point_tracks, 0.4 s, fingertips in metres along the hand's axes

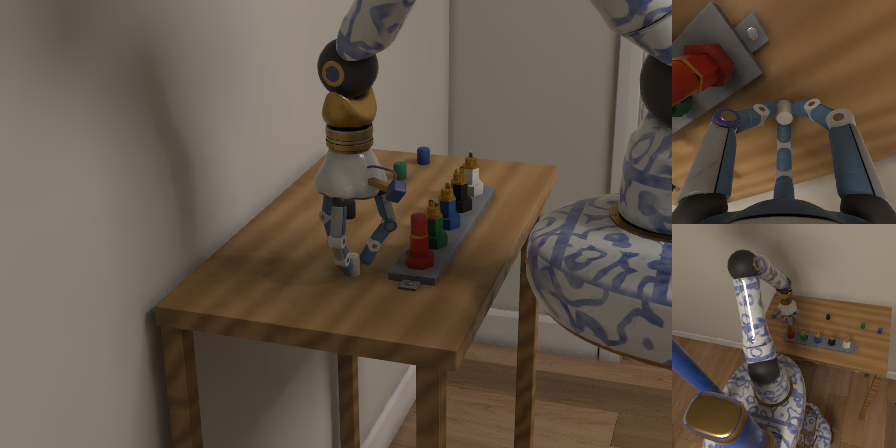R 21 40 1462, 3 92 39, -99 8 -12, 21, tips 0 -18 147, 16 9 147, -17 10 146. Base. Camera 625, -3 -92 -38
0: (349.2, 167.3, 1.416)
1: (366.6, 252.6, 1.464)
2: (335.5, 255.1, 1.459)
3 thumb: (0.000, -0.018, 0.147)
4 index: (0.016, 0.009, 0.147)
5 middle: (-0.017, 0.010, 0.146)
base: (0.000, 0.000, 0.000)

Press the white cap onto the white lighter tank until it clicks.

0: (349.7, 160.5, 1.413)
1: (359.7, 246.8, 1.461)
2: (343.5, 248.1, 1.458)
3 thumb: (0.000, -0.002, 0.140)
4 index: (-0.002, -0.001, 0.136)
5 middle: (0.002, -0.001, 0.136)
